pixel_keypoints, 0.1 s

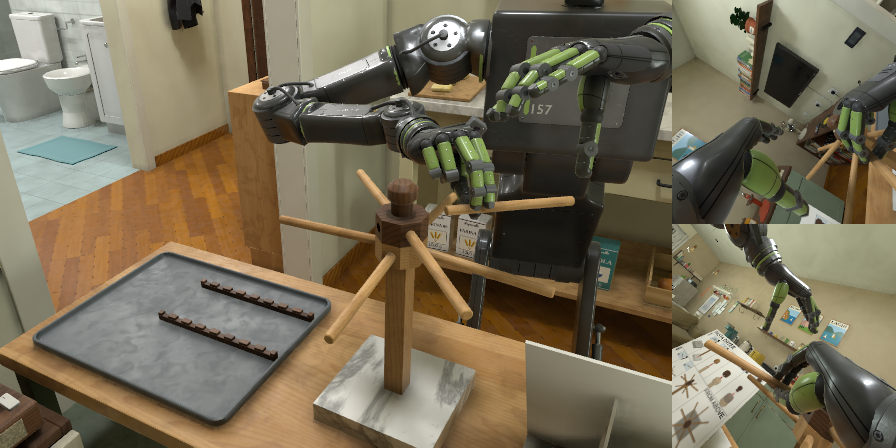R 172 -25 715, 20 88 -43, 12 -45 -88, 8, tips 15 36 124, 24 58 126, 6 59 125, -10 43 57, -22 42 52. L 213 -87 600, -47 88 -2, 84 45 30, 96, tips 15 12 123, 21 -106 124, 4 -106 125, -13 -107 122, -28 -104 102. Base. Camera 1430, -3 -89 -46

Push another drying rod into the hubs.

R604358501629481495634470504t501509497i499496498m500496499r500500500l501500501 L758218500
